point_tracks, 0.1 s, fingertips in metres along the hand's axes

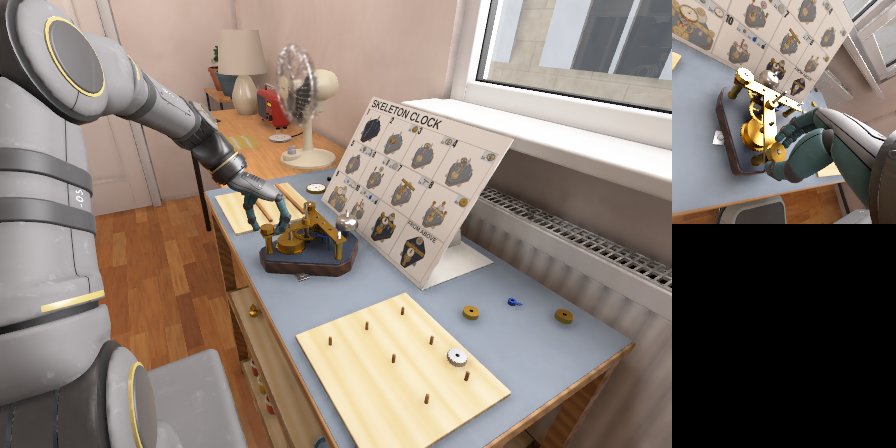R -130 5 668, -1 87 50, 99 7 -10, 29, tips 12 17 104, 20 59 106, 6 59 105. Base. Camera 428, 1 -87 -50
0: (260.7, 165.6, 0.608)
1: (254.2, 224.7, 0.670)
2: (279.5, 226.5, 0.665)
3 thumb: (0.012, 0.017, 0.104)
4 index: (0.020, 0.059, 0.106)
5 middle: (0.006, 0.059, 0.105)
base: (0.000, 0.000, 0.000)

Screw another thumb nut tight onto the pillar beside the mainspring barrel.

0: (259.7, 165.8, 0.607)
1: (253.4, 228.9, 0.656)
2: (278.1, 222.6, 0.678)
3 thumb: (0.013, 0.018, 0.104)
4 index: (0.020, 0.060, 0.106)
5 middle: (0.006, 0.060, 0.105)
